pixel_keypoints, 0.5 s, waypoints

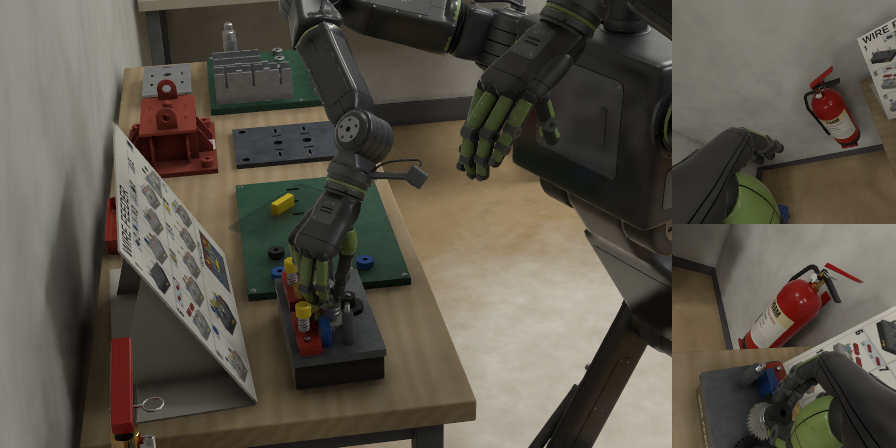R -6 96 1508, 4 88 48, -61 40 -69, 17, tips 15 32 124, 24 63 125, 6 65 125, -10 40 63, -21 39 58. L 189 -82 1166, 4 88 47, 85 -28 45, 96, tips 15 12 123, 21 -106 124, 4 -106 125, -13 -107 122, -28 -104 102. Base. Camera 1766, -4 -88 -47

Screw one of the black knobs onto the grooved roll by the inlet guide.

R490489499502603489486602508t502519493i498490497m500489496r500500494l500501495 L676229499 B500500500
